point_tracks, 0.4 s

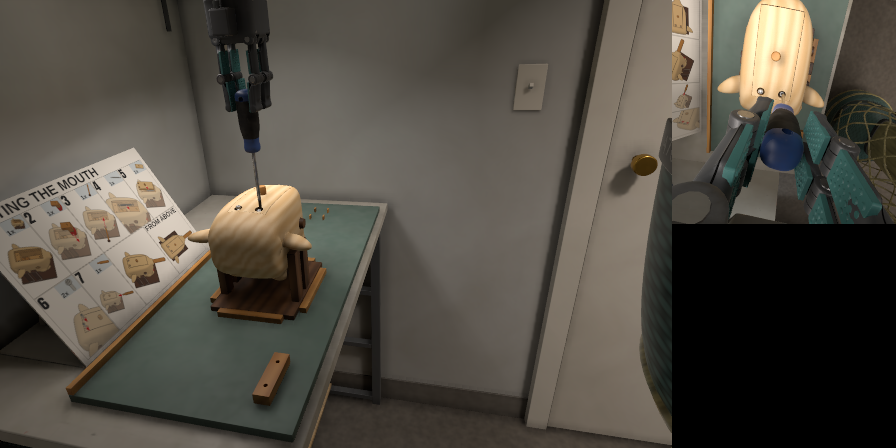R -142 -203 699, 5 91 42, 93 11 -35, 31. Base. Camera 1329, -4 -91 -42
0: (236.3, 14.5, 0.648)
1: (233.5, 96.8, 0.708)
2: (260.7, 97.2, 0.690)
base: (0.000, 0.000, 0.000)

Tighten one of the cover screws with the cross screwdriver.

0: (232.7, 13.8, 0.648)
1: (237.9, 97.1, 0.694)
2: (250.0, 95.7, 0.702)
